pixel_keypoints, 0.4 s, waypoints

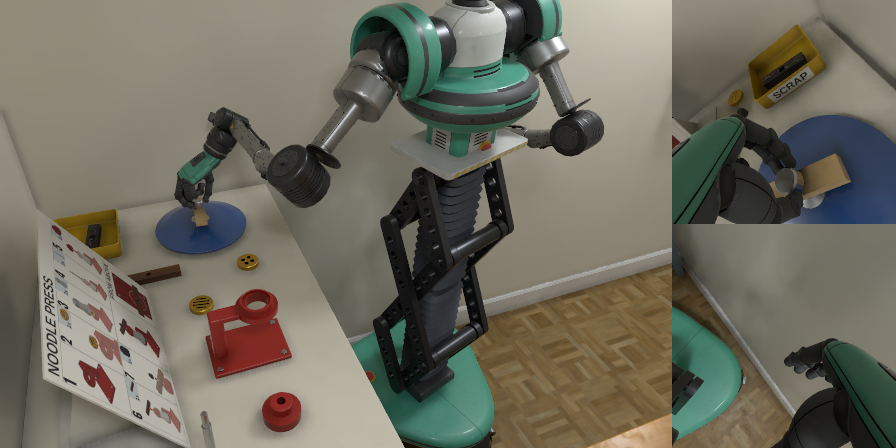R 345 -94 1673, 26 93 27, -59 -6 80, 96, tips 15 -12 123, 21 106 124, 4 106 125, -13 107 122, -28 104 102. L -344 -61 1357, 0 81 58, 90 -26 35, 23, tips 15 -29 124, 24 -67 125, 7 -68 125, -10 -40 66, -21 -39 59. Base. Camera 1711, 1 -81 -58

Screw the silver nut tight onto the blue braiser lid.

R602397500 L355401500368464494358464505t502476491i498514495m499513495r500500495l501500495 B500500500
